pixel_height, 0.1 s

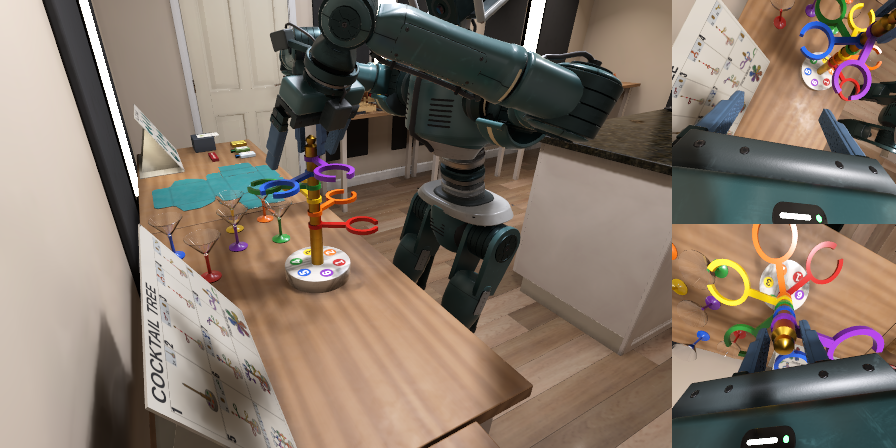R -61 229 822, -1 100 0, 87 1 -49, 40. L -53 162 562, -33 87 37, 75 0 66, 100. Base. Camera 566, -1 46 89, 100 2 0

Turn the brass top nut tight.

R310147337499465501500 L302151404
